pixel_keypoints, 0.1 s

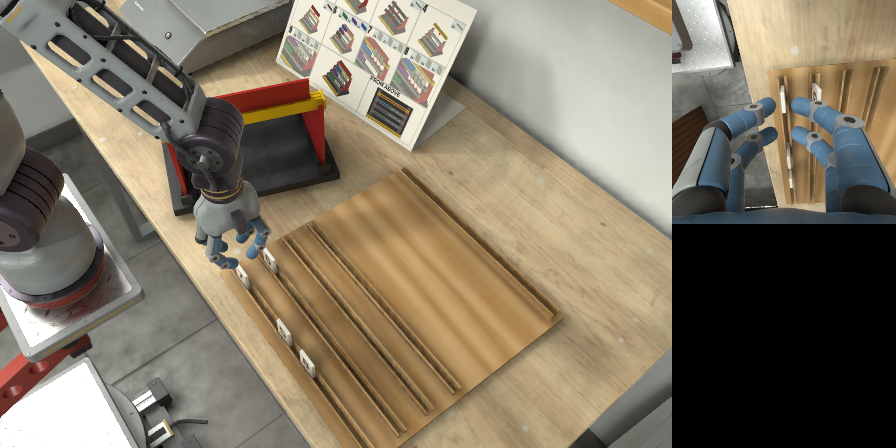R -161 40 952, 0 60 80, 84 -43 32, 15, tips 19 -15 147, 18 16 147, -18 16 146, -18 -15 147. Base. Camera 900, 0 -60 -80

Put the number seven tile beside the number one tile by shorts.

R393490520393564516413547519t500500500i500500500m500500500r500500500 B500500500
